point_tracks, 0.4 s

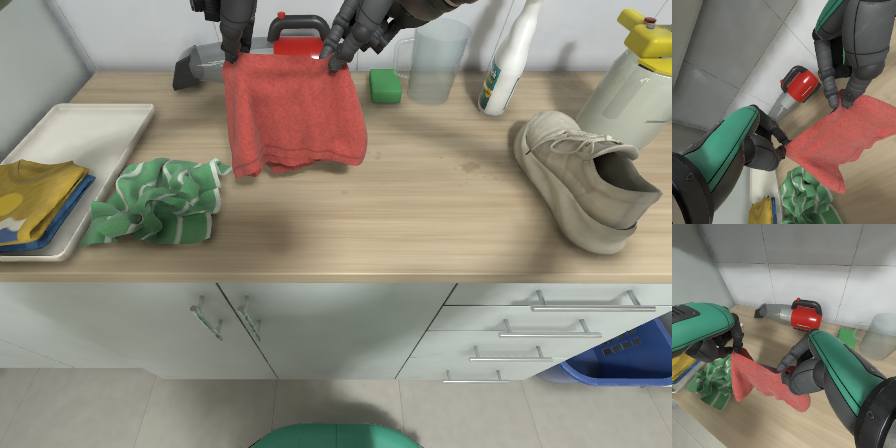R -8 -201 384, -65 55 52, -15 -77 63, 0, tips 5 43 121, 17 52 125, 7 45 63, -10 43 56, -22 42 51. L -114 -200 381, -20 47 86, -3 87 -49, 0, tips 5 -46 120, 17 -51 124, 7 -45 63, -10 -43 56, -22 -41 51. Base. Head 0 46. Camera 1294, 0 -61 -80
0: (405.3, -43.4, 0.322)
1: (329.5, 58.7, 0.378)
2: (327.2, 51.4, 0.391)
3: (0.005, 0.043, 0.121)
4: (0.017, 0.052, 0.125)
5: (0.007, 0.045, 0.063)
6: (-0.010, 0.043, 0.056)
7: (-0.022, 0.042, 0.051)
10: (232.1, -73.6, 0.278)
11: (237.7, 59.5, 0.376)
12: (240.8, 49.2, 0.386)
13: (0.005, -0.046, 0.120)
14: (0.017, -0.051, 0.124)
15: (0.007, -0.045, 0.063)
16: (-0.010, -0.043, 0.056)
17: (-0.022, -0.041, 0.051)
base: (0.000, 0.000, 0.000)
head: (0.001, 0.801)

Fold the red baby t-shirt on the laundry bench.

0: (406.4, -43.6, 0.322)
1: (330.7, 58.6, 0.378)
2: (328.3, 51.3, 0.391)
3: (0.017, 0.060, 0.115)
4: (0.021, 0.034, 0.117)
5: (0.007, 0.044, 0.063)
7: (-0.021, 0.041, 0.051)
10: (230.8, -73.5, 0.278)
11: (236.6, 59.6, 0.376)
12: (239.7, 49.2, 0.386)
13: (0.017, -0.058, 0.116)
14: (0.020, -0.035, 0.116)
15: (0.007, -0.044, 0.063)
17: (-0.021, -0.041, 0.051)
